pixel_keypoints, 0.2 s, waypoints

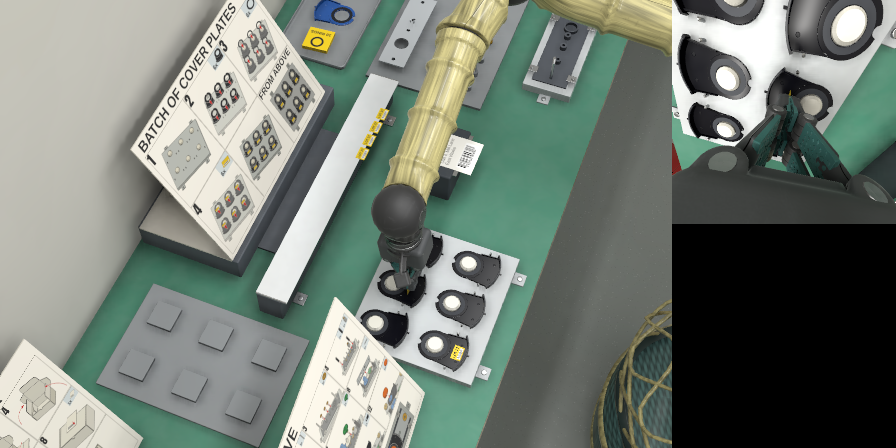R 135 89 1920, 15 47 87, -91 -27 30, 0. Base. Camera 1716, -4 -54 -84

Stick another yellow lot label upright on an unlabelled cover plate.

R568527500580576500567569501 B500500500
